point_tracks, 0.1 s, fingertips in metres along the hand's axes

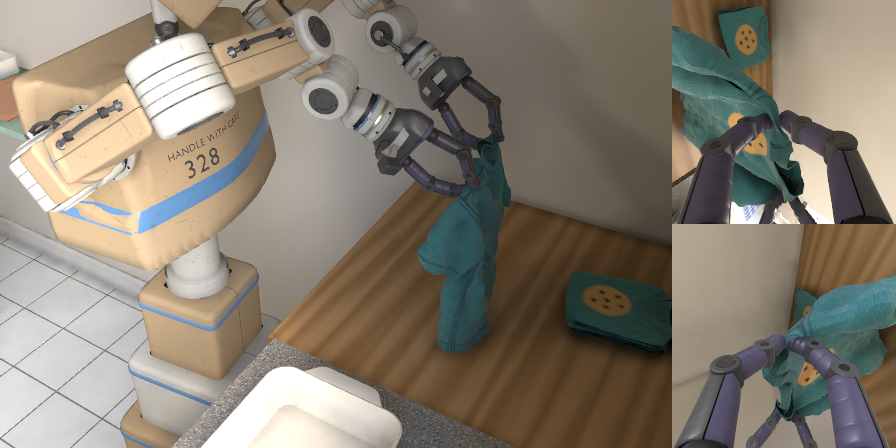R 185 -58 936, 82 53 22, -52 53 67, 0, tips 0 -6 147, 0 9 147. L 249 -139 1049, 69 73 -4, 52 -53 -67, 0, tips 0 3 145, 0 -13 145. Base. Camera 1720, 0 -81 -58
0: (398.7, 134.4, 0.910)
1: (471.9, 177.8, 0.929)
2: (462.6, 185.9, 0.943)
3 thumb: (0.000, -0.006, 0.147)
4 index: (0.000, 0.009, 0.147)
10: (440.6, 80.1, 1.054)
11: (498.0, 130.9, 1.042)
12: (489.4, 138.7, 1.056)
13 thumb: (0.000, 0.003, 0.145)
14 index: (0.000, -0.013, 0.145)
base: (0.000, 0.000, 0.000)

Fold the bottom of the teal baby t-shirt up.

0: (373.1, 134.3, 0.928)
1: (441.4, 181.2, 0.954)
2: (431.9, 188.2, 0.967)
3 thumb: (0.000, 0.030, 0.121)
4 index: (0.000, -0.039, 0.108)
10: (417.9, 81.2, 1.071)
11: (469.9, 135.4, 1.066)
12: (461.0, 142.3, 1.079)
13 thumb: (0.000, -0.027, 0.123)
14 index: (0.000, 0.031, 0.114)
